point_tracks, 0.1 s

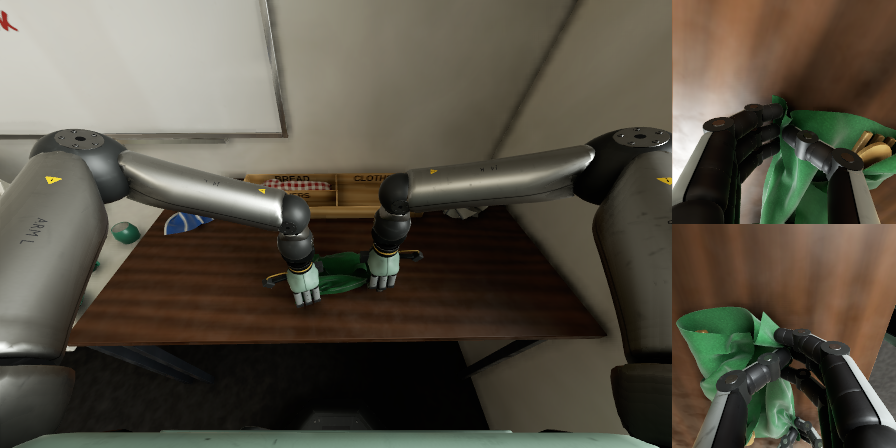R 116 160 635, 0 70 71, 7 71 -70, 0, tips 0 -2 143, 23 -1 144, 0 13 148, -23 0 143. L -85 199 643, 0 69 72, -30 -69 66, 1, tips 0 7 139, 23 -10 144, 0 -11 144, -23 -10 144. Base. Head 0 46. Camera 616, 0 -70 -72
0: (382.4, 253.8, 0.550)
1: (375.4, 276.2, 0.642)
2: (376.8, 282.5, 0.628)
3: (0.000, -0.002, 0.143)
4: (0.023, -0.001, 0.144)
5: (0.000, 0.013, 0.148)
6: (-0.023, 0.000, 0.143)
10: (300.8, 269.6, 0.557)
11: (304.7, 289.2, 0.650)
12: (306.2, 295.7, 0.636)
13: (0.000, 0.007, 0.139)
14: (0.023, -0.010, 0.144)
15: (0.000, -0.011, 0.144)
16: (-0.023, -0.010, 0.144)
base: (0.000, 0.000, 0.000)
head: (0.000, 0.799)

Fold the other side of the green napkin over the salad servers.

0: (382.3, 253.7, 0.550)
1: (375.3, 276.1, 0.642)
2: (376.7, 282.4, 0.628)
3: (0.000, 0.009, 0.137)
5: (0.000, -0.001, 0.143)
10: (300.6, 270.1, 0.561)
11: (304.5, 289.5, 0.654)
12: (305.9, 295.7, 0.641)
13: (0.000, 0.004, 0.139)
14: (0.023, -0.007, 0.144)
15: (0.000, -0.009, 0.144)
16: (-0.023, -0.007, 0.144)
